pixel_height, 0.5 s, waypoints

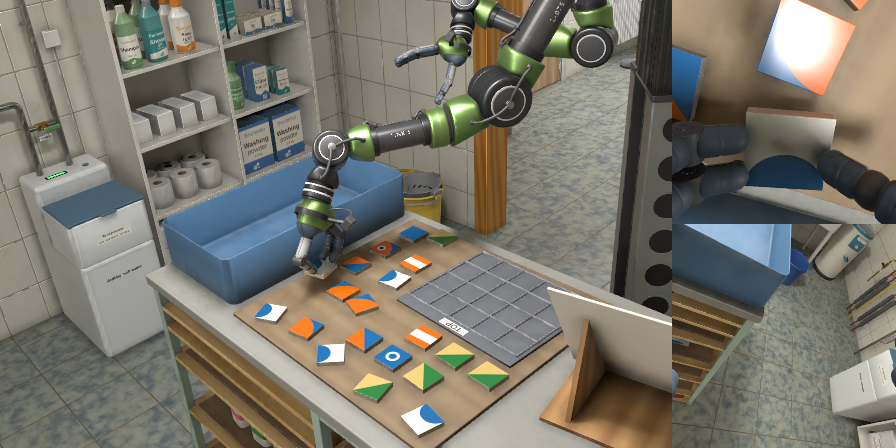R 159 587 1820, -80 50 -34, -60 -58 56, 126, tips 0 -75 146, 12 74 147, -12 74 147. L -107 765 1232, -2 100 -1, -55 -2 -84, 36, tips 0 27 129, 12 -26 131, -12 -26 131. Base. Camera 815, -5 48 88, 100 10 0

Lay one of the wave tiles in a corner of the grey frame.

R419079228t500500500i500500500m500500500 L334281061501369500485t500493497i500505498m500506498 B500500500
